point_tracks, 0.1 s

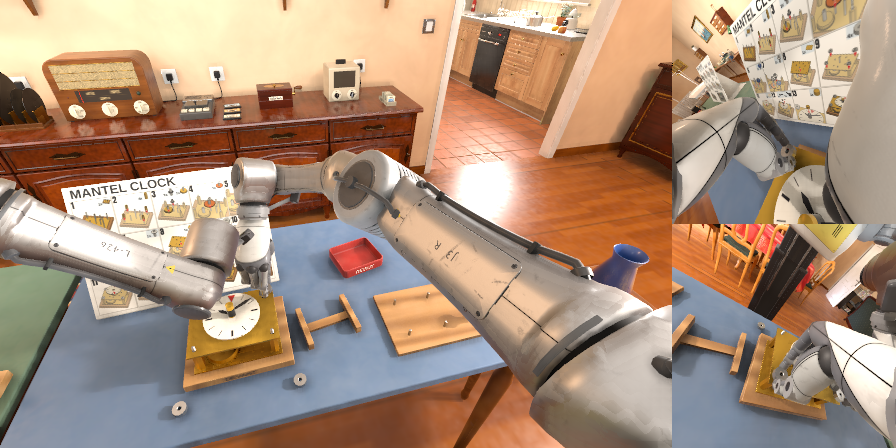R -152 133 707, 0 81 58, 3 58 -81, 7, tips 16 35 133, 16 69 136, 7 48 68, -11 47 60. L -291 157 674, -4 79 62, 91 29 -31, 8, tips 16 -33 134, 18 -67 135, 7 -48 68, -11 -47 60. Base. Camera 637, 0 -79 -61
0: (256.6, 241.4, 0.637)
1: (265.4, 280.1, 0.718)
2: (263.5, 289.5, 0.696)
3: (0.016, 0.035, 0.133)
4: (0.016, 0.069, 0.136)
5: (0.007, 0.048, 0.068)
6: (-0.011, 0.047, 0.060)
10: (178.6, 257.3, 0.600)
11: (199.0, 301.9, 0.669)
12: (188.4, 297.0, 0.678)
13: (0.016, -0.033, 0.134)
14: (0.018, -0.067, 0.135)
15: (0.007, -0.048, 0.068)
16: (-0.011, -0.047, 0.060)
base: (0.000, 0.000, 0.000)

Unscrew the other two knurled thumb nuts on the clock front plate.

0: (256.0, 241.1, 0.638)
1: (264.6, 280.9, 0.716)
2: (263.2, 287.7, 0.700)
3: (0.016, 0.044, 0.131)
4: (0.018, 0.054, 0.132)
10: (178.8, 258.0, 0.600)
11: (197.7, 301.8, 0.670)
12: (190.1, 298.4, 0.677)
13: (0.017, -0.044, 0.131)
14: (0.019, -0.053, 0.131)
15: (0.007, -0.048, 0.067)
